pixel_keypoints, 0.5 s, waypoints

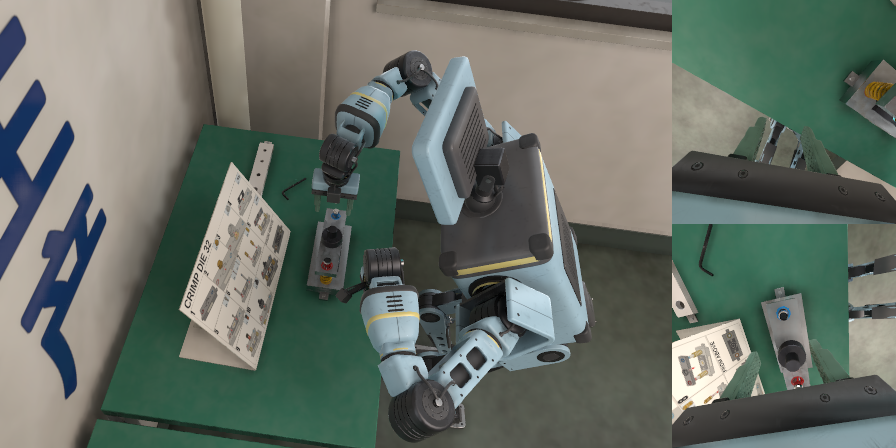R -7 -40 1542, -7 59 81, 99 13 -1, 68. L 84 208 1440, -6 59 81, -20 -80 57, 49. Base. Camera 2260, 6 -58 -81

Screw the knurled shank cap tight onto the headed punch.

R500400509480444509514450509 L540589500531609500537647500 B501500500
